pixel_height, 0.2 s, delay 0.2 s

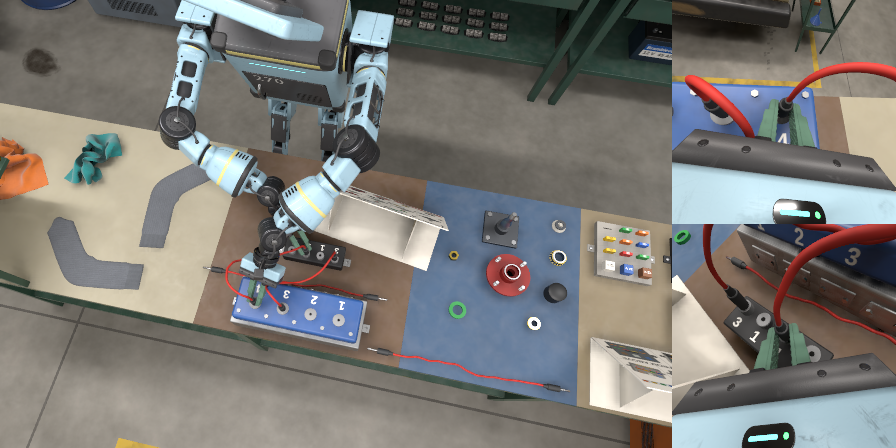R -107 1335 430, 42 68 -60, -82 -1 -58, 16. L -235 1267 262, -29 68 -67, -92 0 40, 17. Base. Camera 1410, -1 93 36, 100 1 0

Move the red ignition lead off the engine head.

R303247079499500500511 L254297148500500500511
